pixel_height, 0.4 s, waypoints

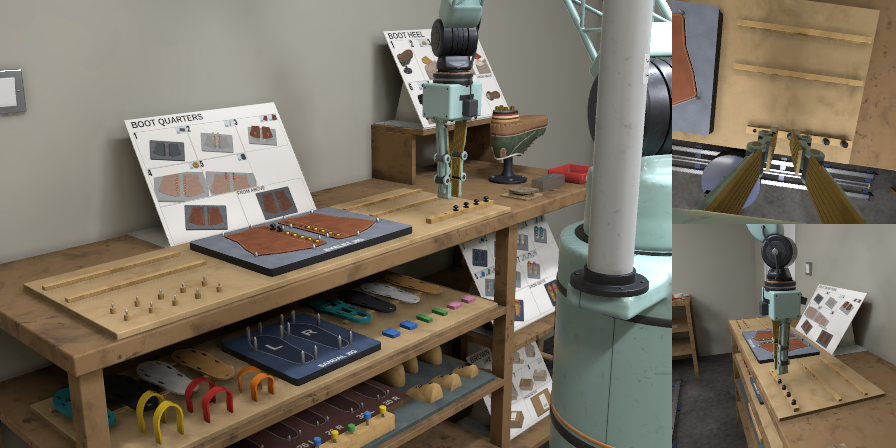R 254 396 1786, -2 100 -1, 72 2 70, 25. Camera 477, -1 26 97, 100 2 0

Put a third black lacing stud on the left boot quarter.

R454198050501500498501
